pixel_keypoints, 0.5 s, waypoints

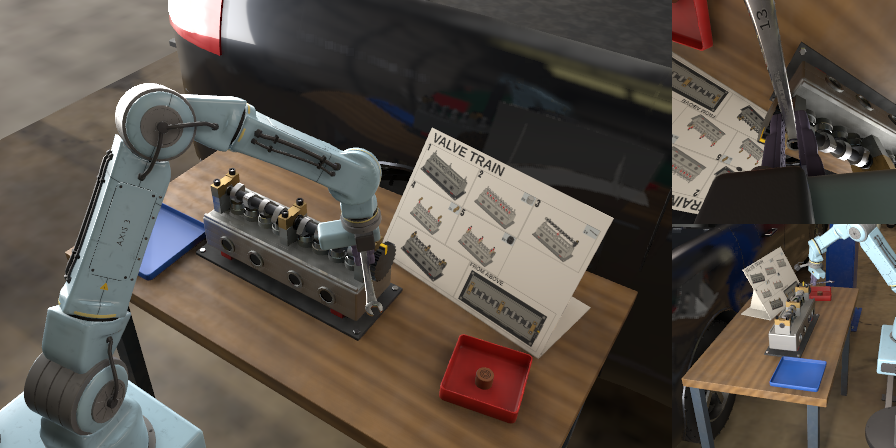R 57 60 1228, 14 71 69, -99 17 3, 12. Base. Camera 1030, 0 -77 -64

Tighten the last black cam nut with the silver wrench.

R525472510536548504525551503 B500500500
